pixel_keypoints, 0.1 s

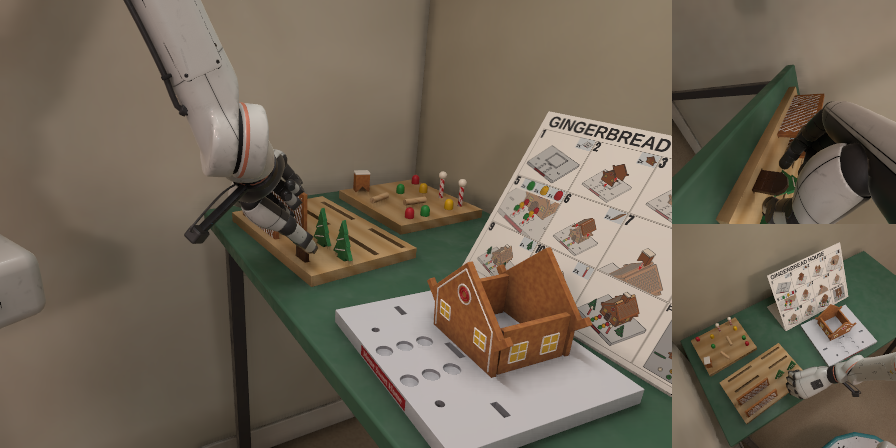R -65 21 857, 55 57 61, -54 -33 78, 26, tips 21 34 177, 21 99 178, 9 62 105, -14 57 93, -30 56 85. Base. Camera 1181, 3 -93 -37

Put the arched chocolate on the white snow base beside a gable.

R414459503467531503454516503t500501499i500500500m500500500r500500500l500501500
